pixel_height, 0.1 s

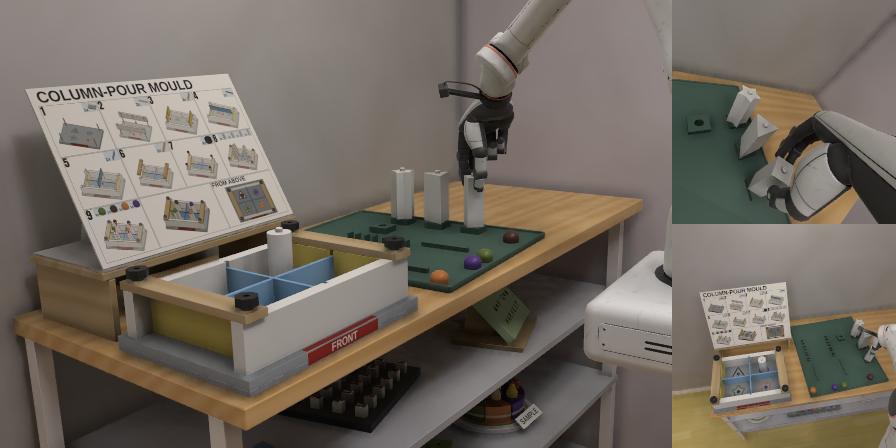R 290 302 1625, 0 100 0, -5 0 100, 45, tips 21 34 176, 34 100 179, 9 100 178, -14 57 94, -31 55 84. Base. Camera 426, -1 23 97, 100 4 0

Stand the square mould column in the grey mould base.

R474180122500500500501t500499500i500500500m500500500r500500500l500500500 B500500500
